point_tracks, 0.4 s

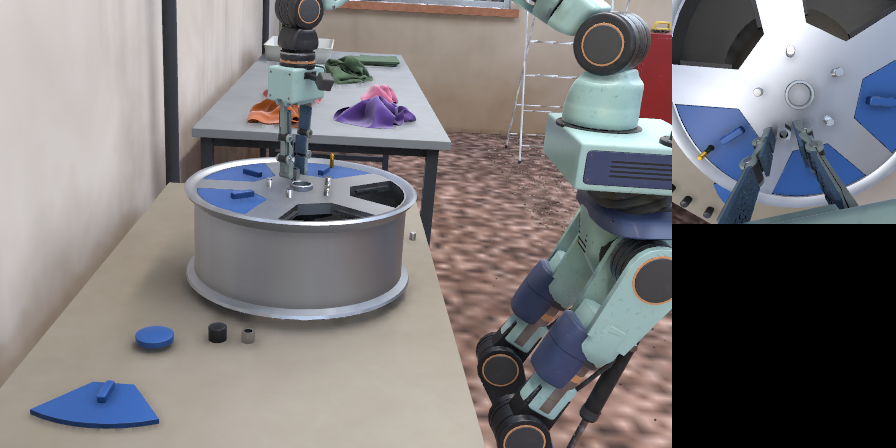R -79 -111 1400, -5 94 33, -58 24 -78, 31. Base. Camera 567, 5 -94 -33
0: (295.0, 99.2, 1.360)
1: (301.2, 161.0, 1.419)
2: (284.3, 165.9, 1.380)
base: (0.000, 0.000, 0.000)

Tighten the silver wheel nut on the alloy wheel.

0: (295.0, 99.2, 1.360)
1: (297.4, 162.8, 1.405)
2: (288.4, 164.0, 1.394)
